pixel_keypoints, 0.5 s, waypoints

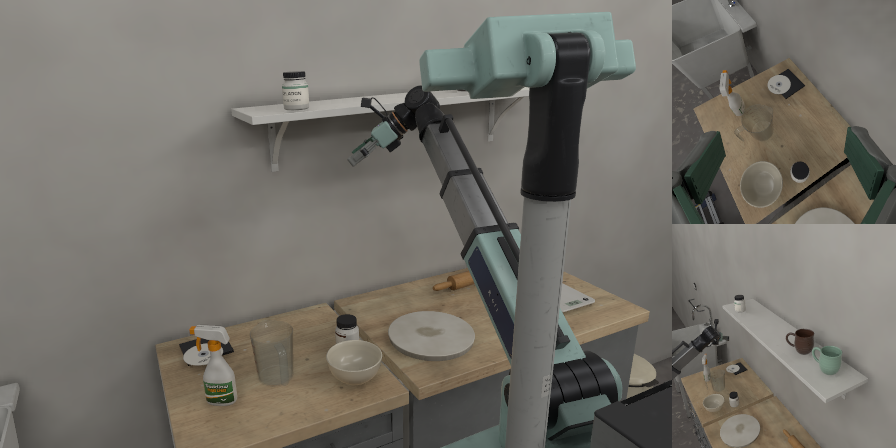R 43 -172 1372, -77 57 30, 14 -31 94, 96. Camera 890, -5 -94 -33

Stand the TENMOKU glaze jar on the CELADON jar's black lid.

R547465600521514575509497568
